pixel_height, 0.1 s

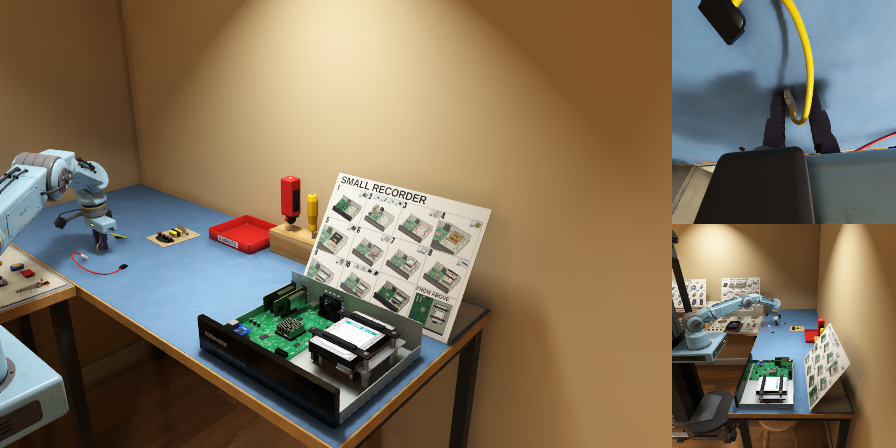R -678 639 1441, 0 100 1, 77 0 -63, 22. Base. Camera 656, 1 37 93, 100 -2 0

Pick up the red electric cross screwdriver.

R098242018
